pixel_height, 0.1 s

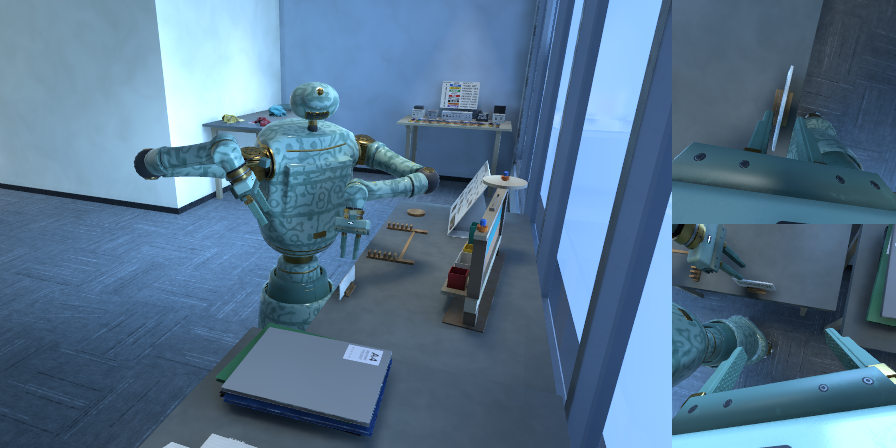R -201 434 1242, 47 88 3, 7 0 -100, 110. L 53 619 1371, -10 94 -33, -95 1 32, 30. Base. Camera 744, 1 35 94, 100 -2 0

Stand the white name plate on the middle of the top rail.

R263213310 L348260105 B500500500
